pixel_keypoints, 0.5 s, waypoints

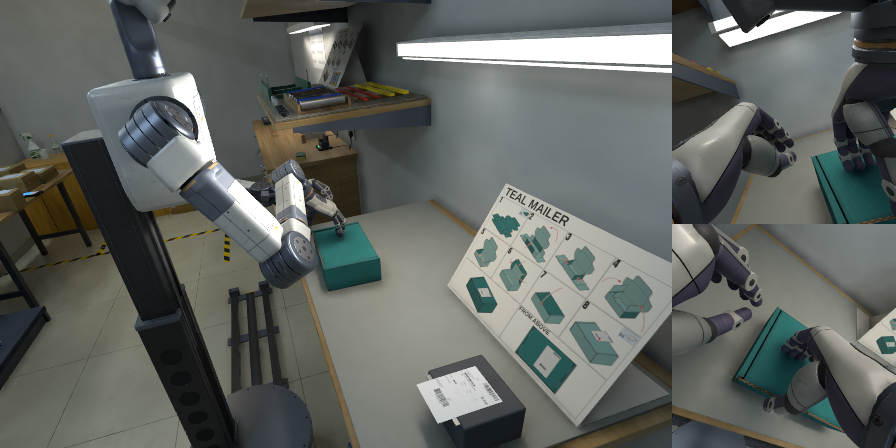R -38 21 1149, -3 86 50, 98 -7 18, 74, tips 15 2 125, 21 91 125, 4 91 125, -12 92 122, -27 93 108. L -28 -69 1211, 82 58 4, -58 81 13, 5, tips 15 -34 125, 21 -54 126, 4 -55 125, -12 -59 121, -28 -56 110. Base. Camera 1540, -11 -89 -45

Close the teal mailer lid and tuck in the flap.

R487452492474505493498503491t500511500i500487500m500487500r500488500l500485501 L461436500489470500492465501t500491498i500506499m500505499r500507500l500503500 B500500500
